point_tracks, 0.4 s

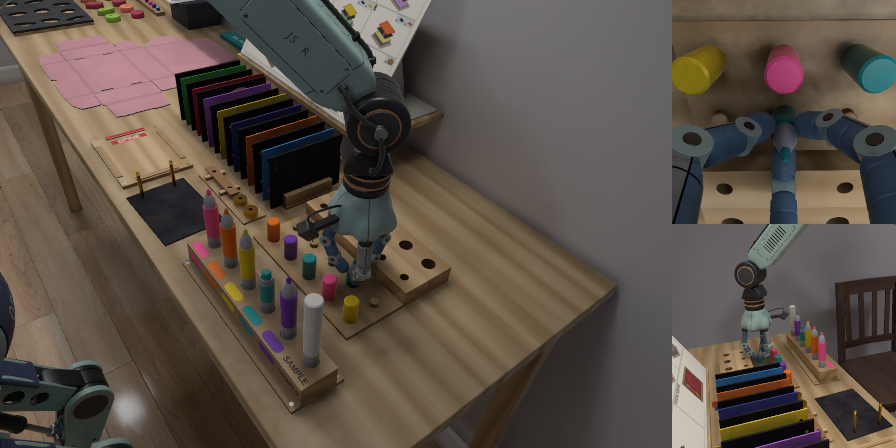R 28 64 745, -7 76 65, -12 -65 75, 17, tips 0 -16 147, 15 9 147, -15 8 147. Base. Camera 559, 6 -76 -64
0: (362.5, 202.5, 0.667)
1: (356.0, 276.3, 0.731)
2: (352.3, 258.2, 0.758)
3: (0.000, -0.016, 0.147)
4: (0.015, 0.009, 0.147)
5: (-0.015, 0.008, 0.147)
base: (0.000, 0.000, 0.000)

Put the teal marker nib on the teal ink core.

0: (362.3, 202.0, 0.667)
1: (355.0, 271.6, 0.737)
2: (353.0, 261.8, 0.752)
3: (0.000, -0.010, 0.144)
4: (0.007, 0.005, 0.143)
5: (-0.007, 0.004, 0.143)
